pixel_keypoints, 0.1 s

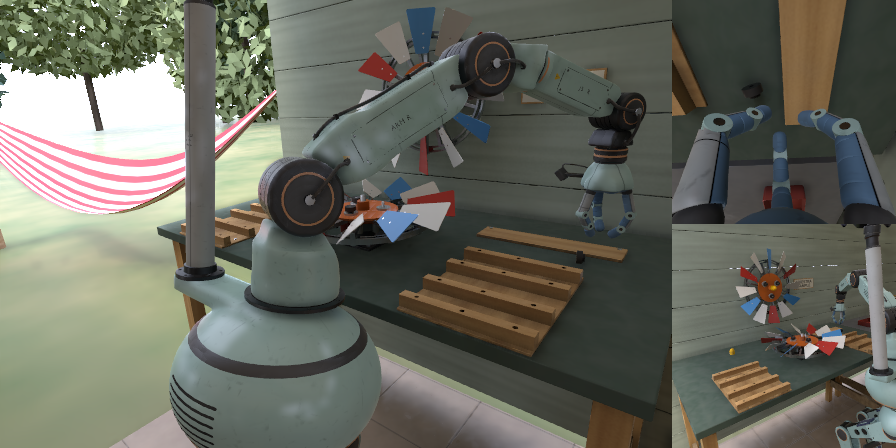R 583 10 906, 7 95 31, 96 -15 23, 33, tips 0 -25 147, 17 18 146, -23 7 147. Base. Camera 390, -6 -95 -31

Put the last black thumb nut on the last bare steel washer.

R758428495735509505768508484t500492500i510499500m496508500 B500500500
